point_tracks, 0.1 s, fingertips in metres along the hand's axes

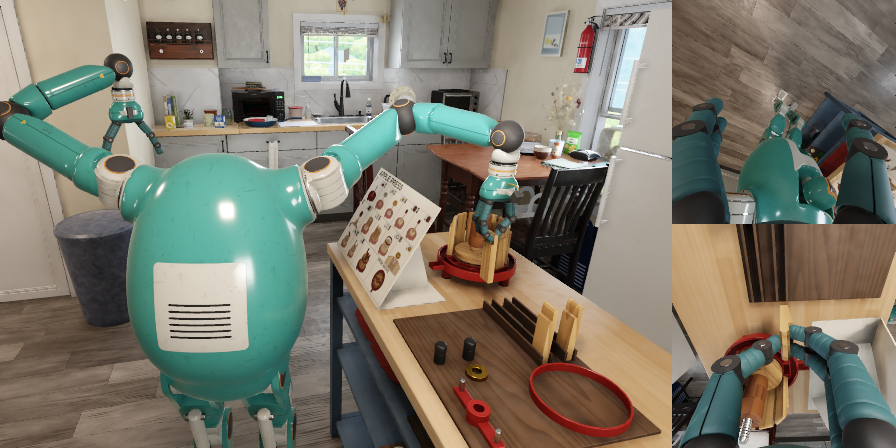R 380 24 1050, 0 93 36, -97 8 -22, 4, tips 0 -9 145, 12 11 146, -12 11 146. L -593 -208 1265, 0 93 36, 76 -23 61, 126, tips 0 75 145, 12 -74 147, -12 -74 147. Base. Camera 605, 1 -93 -36
0: (499.0, 185.2, 1.007)
1: (496.4, 232.5, 1.052)
2: (487.7, 233.4, 1.047)
3 thumb: (0.000, -0.009, 0.145)
4 index: (0.012, 0.011, 0.146)
5 middle: (-0.012, 0.011, 0.146)
10: (124.8, 109.4, 1.222)
11: (157.1, 148.4, 1.310)
12: (104.8, 155.1, 1.221)
13 thumb: (0.000, 0.075, 0.145)
14 index: (0.012, -0.074, 0.147)
15 middle: (-0.012, -0.074, 0.147)
base: (0.000, 0.000, 0.000)

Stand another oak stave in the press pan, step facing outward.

0: (486.5, 175.9, 1.052)
1: (483.5, 221.8, 1.097)
2: (476.4, 222.4, 1.093)
3 thumb: (0.000, 0.018, 0.128)
4 index: (0.012, -0.010, 0.135)
5 middle: (-0.012, -0.009, 0.136)
10: (124.8, 109.5, 1.222)
11: (157.1, 148.5, 1.310)
12: (104.8, 155.2, 1.221)
